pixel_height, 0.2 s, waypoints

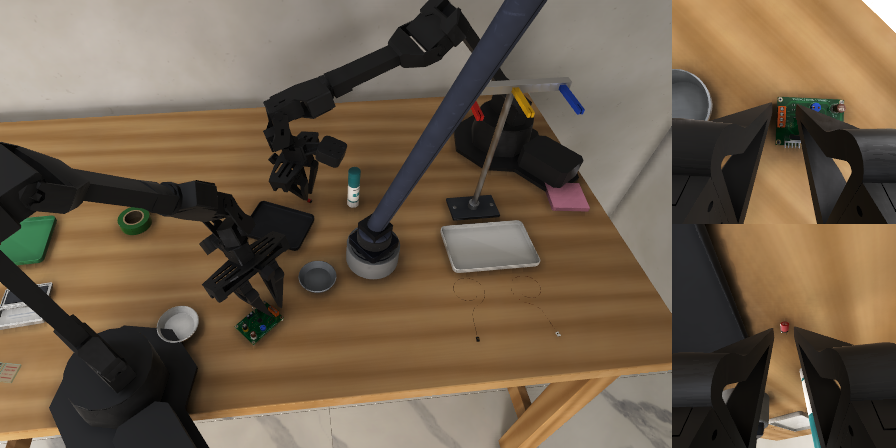R -56 697 683, 24 97 -4, 37 -5 93, 18. L -107 696 412, 35 88 -31, -68 1 -73, 22. Camera 726, 0 76 65, 100 -1 0

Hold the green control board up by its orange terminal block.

R307192029500500500501 L270305030500500500499
